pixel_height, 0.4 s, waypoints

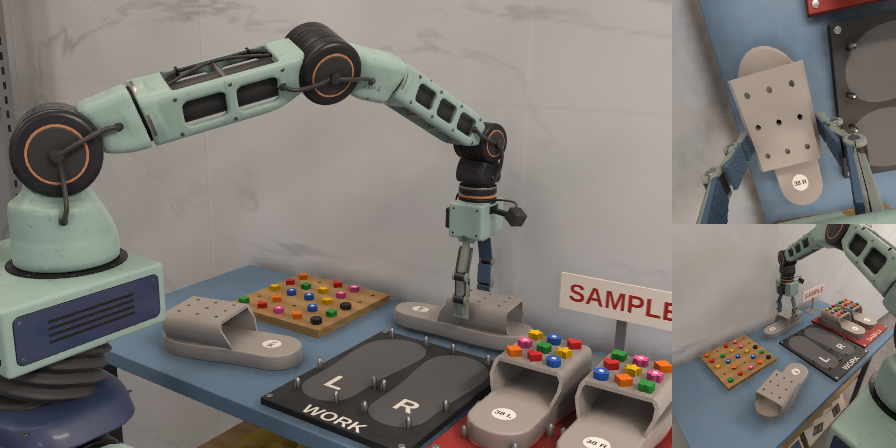R 236 466 1258, -1 100 -1, -56 -1 -83, 82. Base. Camera 536, 0 25 97, 100 1 0

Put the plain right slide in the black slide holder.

R470274124500481500498 B500500500
